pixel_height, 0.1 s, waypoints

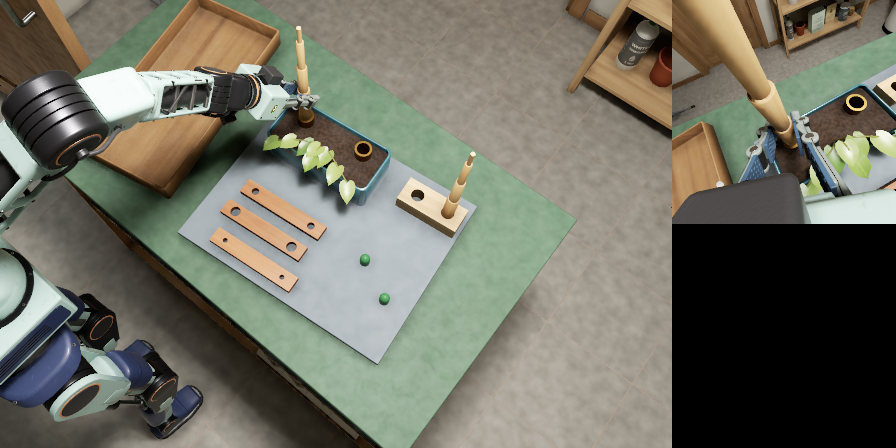R -62 1085 735, 53 72 45, 65 0 -76, 24. Base. Camera 1276, 0 93 38, 100 0 0

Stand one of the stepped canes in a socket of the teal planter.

R304097177500500500477 B500500500
